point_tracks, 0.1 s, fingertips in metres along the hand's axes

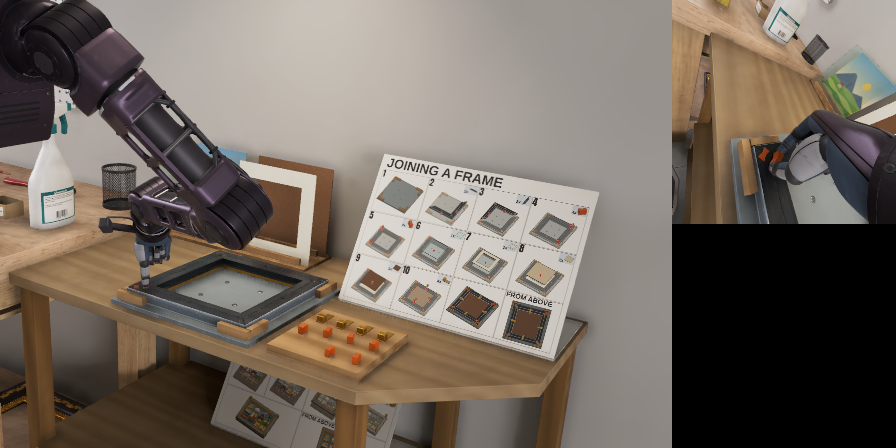R -350 99 1467, -6 95 29, -22 -30 93, 5, tips 13 26 104, 13 49 105, 5 38 53, -9 35 47, -18 35 42. Base. Camera 585, 6 -95 -29
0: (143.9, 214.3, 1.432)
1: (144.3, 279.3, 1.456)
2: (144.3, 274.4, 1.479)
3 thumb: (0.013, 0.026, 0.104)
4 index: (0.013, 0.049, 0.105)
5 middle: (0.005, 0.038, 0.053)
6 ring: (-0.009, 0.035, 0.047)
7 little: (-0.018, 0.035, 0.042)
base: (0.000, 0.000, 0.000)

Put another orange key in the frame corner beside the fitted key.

0: (143.9, 216.0, 1.433)
1: (144.3, 280.4, 1.459)
2: (144.3, 276.4, 1.477)
3 thumb: (0.014, 0.038, 0.101)
4 index: (0.015, 0.038, 0.101)
7 little: (-0.018, 0.034, 0.043)
